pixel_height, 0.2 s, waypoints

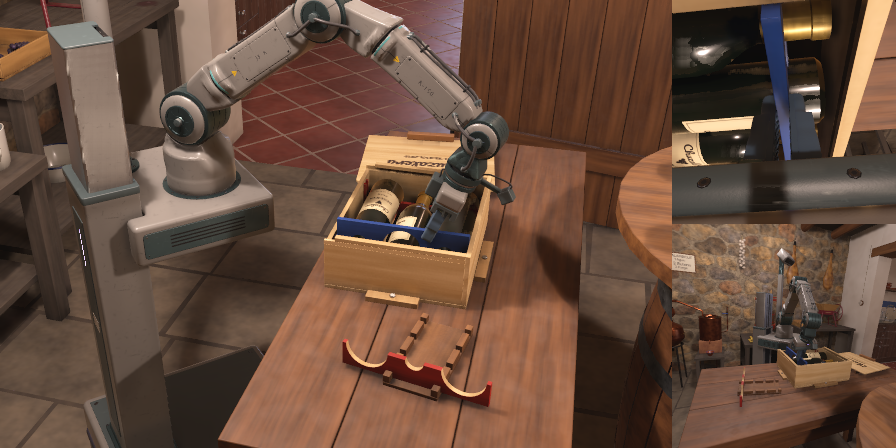R 173 792 1328, -36 93 10, -27 0 -96, 8. Base. Camera 913, 0 50 86, 100 0 0

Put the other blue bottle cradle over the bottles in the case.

R428238106501500500492 B500500500
